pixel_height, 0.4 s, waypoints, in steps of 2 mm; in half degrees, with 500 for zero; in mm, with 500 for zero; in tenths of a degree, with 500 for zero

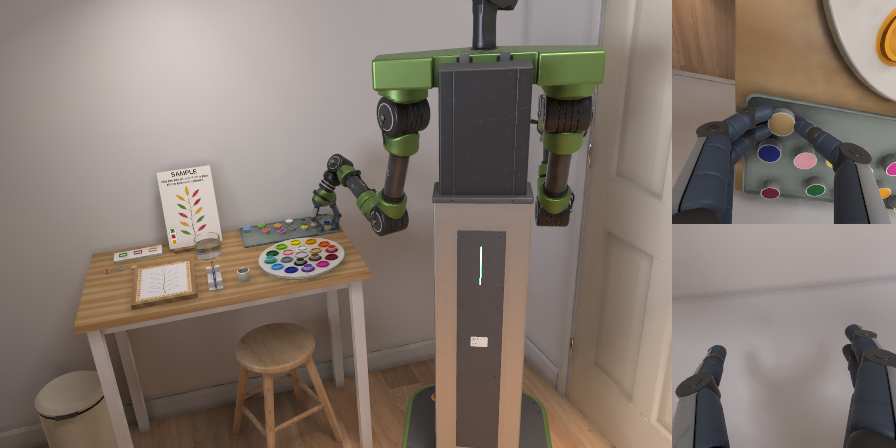R 703 590 2180, 20 13 97, 3 -99 12, 126, tips 0 -75 146, 12 74 147, -12 74 147. L -102 924 2111, 0 100 0, -94 0 -33, 21, tips 0 19 144, 12 -20 146, -12 -20 146. Base. Camera 1746, -3 40 92, 100 7 0

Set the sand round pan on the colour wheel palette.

R542118578t500500500i500500500m500500500 L325220423500500500486t500491497i500507498m500509497 B500500500
